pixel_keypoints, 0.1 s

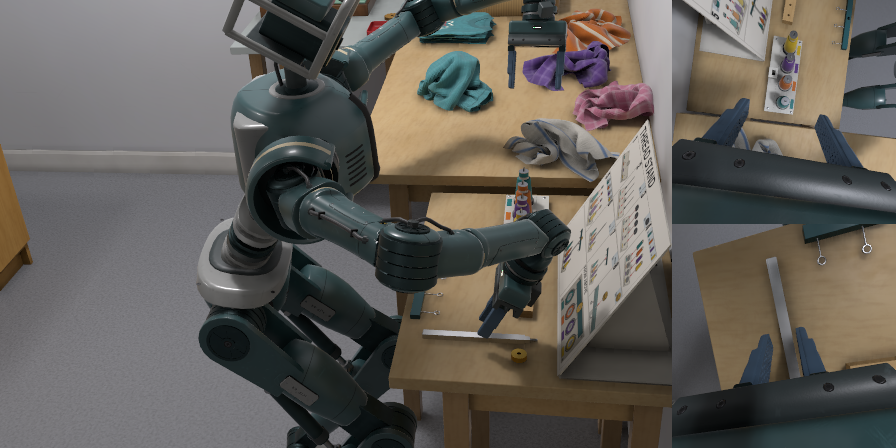R 258 170 1579, -36 74 56, 20 -53 83, 30. L 398 -283 1848, -4 100 7, -96 -6 28, 80. Base. Camera 1021, -9 -85 -52

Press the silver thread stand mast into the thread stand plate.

R681577503 B500500500
